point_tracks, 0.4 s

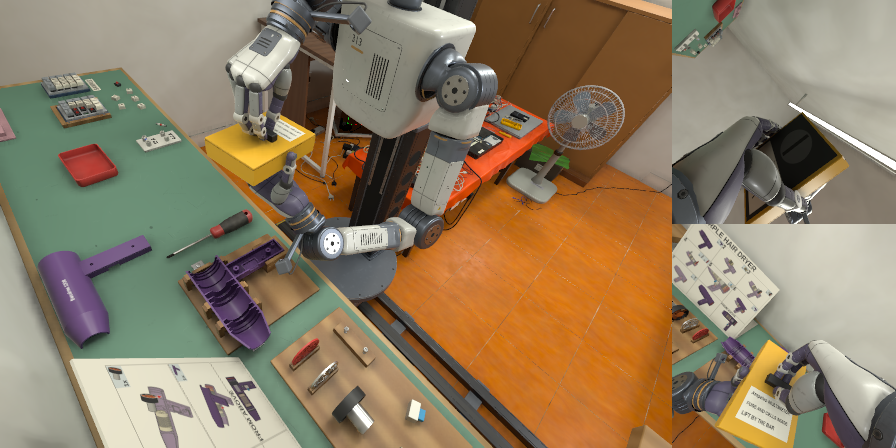R -116 -155 519, -18 70 70, -57 50 -65, 7, tips 15 36 124, 25 58 125, 7 58 125, -10 41 58, -21 41 52. L -123 -126 543, 3 -70 -71, 88 36 -32, 96, tips 14 10 123, 21 -109 122, 4 -105 126, -13 -103 122, -28 -101 104. Base. Camera 1399, 14 -67 -73
0: (264.7, 46.3, 0.436)
1: (268.5, 124.1, 0.528)
2: (256.3, 129.3, 0.510)
3: (0.015, 0.036, 0.124)
4: (0.025, 0.058, 0.125)
5: (0.007, 0.058, 0.125)
6: (-0.010, 0.041, 0.058)
7: (-0.021, 0.041, 0.052)
10: (269.8, 201.8, 0.628)
11: (290.5, 158.3, 0.524)
12: (234.8, 138.7, 0.561)
13: (0.014, 0.010, 0.123)
14: (0.021, -0.109, 0.122)
15: (0.004, -0.105, 0.126)
16: (-0.013, -0.103, 0.122)
17: (-0.028, -0.101, 0.104)
base: (0.000, 0.000, 0.000)

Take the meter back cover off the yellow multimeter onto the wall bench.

0: (265.2, 32.8, 0.424)
1: (267.4, 115.4, 0.514)
2: (258.3, 119.1, 0.501)
3: (0.022, 0.081, 0.095)
4: (0.018, 0.031, 0.112)
5: (0.005, 0.035, 0.112)
6: (-0.010, 0.042, 0.056)
7: (-0.021, 0.041, 0.051)
10: (269.8, 201.1, 0.627)
11: (288.3, 156.6, 0.525)
12: (236.7, 138.4, 0.559)
13: (0.014, -0.040, 0.123)
14: (0.020, -0.072, 0.128)
15: (0.005, -0.087, 0.127)
16: (-0.012, -0.092, 0.124)
17: (-0.028, -0.102, 0.104)
